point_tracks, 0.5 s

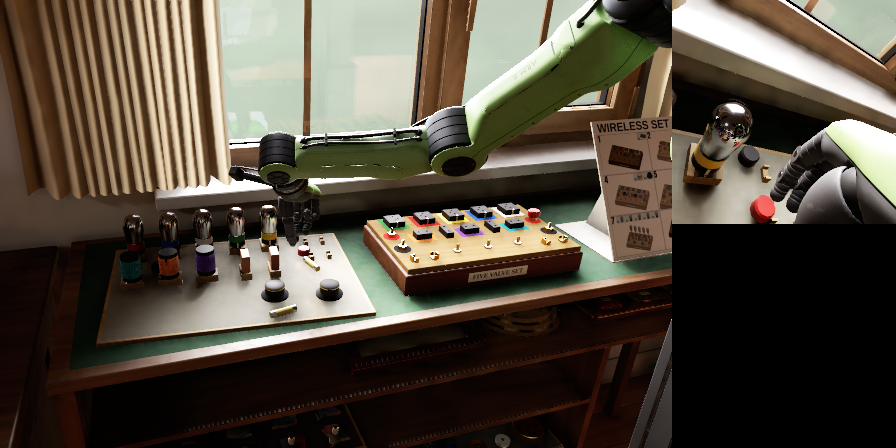R -76 19 1118, 1 89 46, 29 -44 85, 32, tips 15 23 124, 24 70 125, 6 70 125, -10 40 66. Base. Camera 569, 3 -90 -43
0: (293.8, 175.5, 1.063)
1: (291.5, 238.6, 1.096)
2: (300.8, 226.6, 1.140)
3: (0.015, 0.023, 0.124)
4: (0.024, 0.070, 0.125)
5: (0.006, 0.070, 0.125)
6: (-0.010, 0.040, 0.066)
base: (0.000, 0.000, 0.000)

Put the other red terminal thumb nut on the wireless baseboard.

0: (298.0, 174.0, 1.095)
1: (295.9, 234.9, 1.130)
2: (305.2, 223.0, 1.173)
5: (0.006, 0.071, 0.125)
